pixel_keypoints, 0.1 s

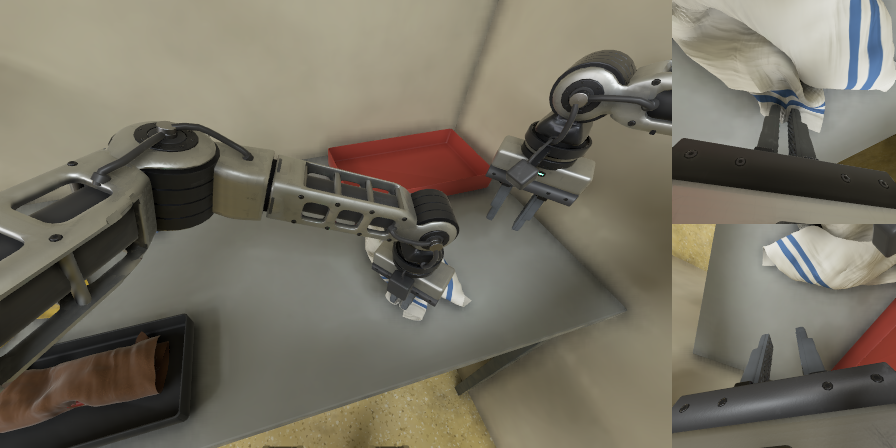R 278 -12 469, 0 66 75, -82 -43 38, 30. L 116 133 513, 1 66 75, 80 45 -41, 12. Base. Head 0 49. Camera 487, 0 -66 -75

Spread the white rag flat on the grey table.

R708396500 L575555507569617508556605503 B500500500 E500501
